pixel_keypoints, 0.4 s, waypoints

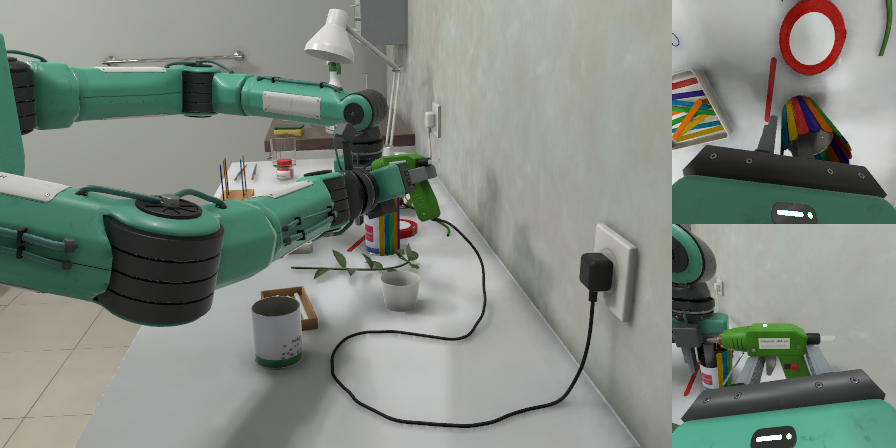R 126 -76 1068, 70 -21 69, 66 -18 -73, 55. L 60 -10 1267, 4 95 31, 91 9 -40, 20. Base. Camera 438, -4 -95 -30

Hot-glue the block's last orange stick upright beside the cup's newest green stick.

R527448500559436500594420500 L522319483534414484514414483 B500500500
